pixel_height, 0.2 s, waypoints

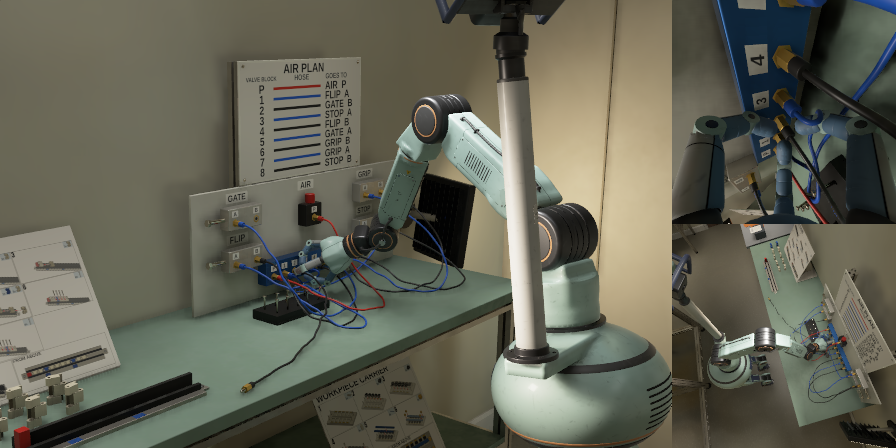R -87 597 2171, -82 48 33, 15 72 -68, 23, tips 0 -17 130, 18 12 132, -17 10 132. Base. Camera 659, 0 21 98, 100 -1 0

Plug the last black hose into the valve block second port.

R300268066500498498508t500488506i501500500m500500500 B500500500
